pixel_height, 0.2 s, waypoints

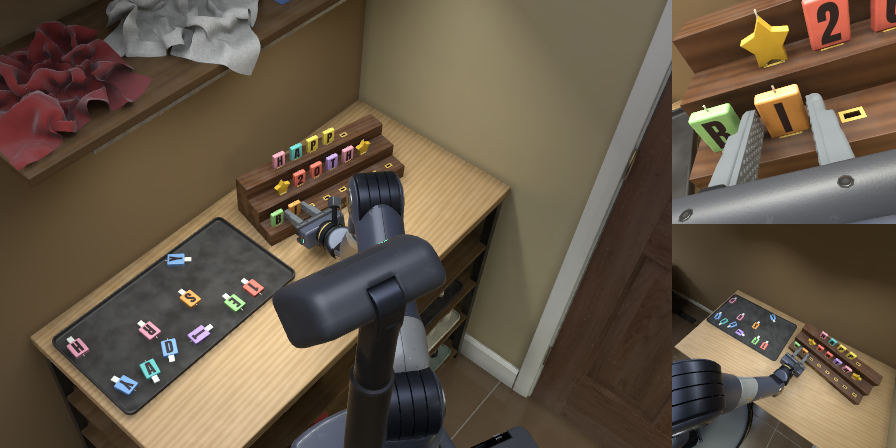R -43 1396 1291, -59 26 77, 79 0 61, 36. Base. Camera 1461, 3 74 67, 100 -4 0

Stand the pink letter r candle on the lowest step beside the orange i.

R298211075497502503500
